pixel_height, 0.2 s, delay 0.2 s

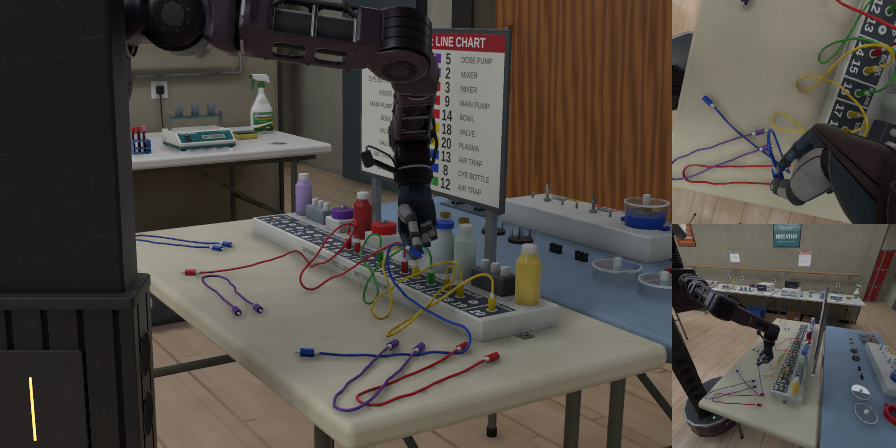R 126 369 1417, 8 51 -86, 2 86 51, 3, tips 10 27 104, 14 47 105, 6 38 53, -9 36 47, -18 35 43. Base. Camera 526, 0 22 97, 100 0 0

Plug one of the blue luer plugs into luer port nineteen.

R427247156497441506497t501507498i501492498m500500500r500499500l501499501 B500500500
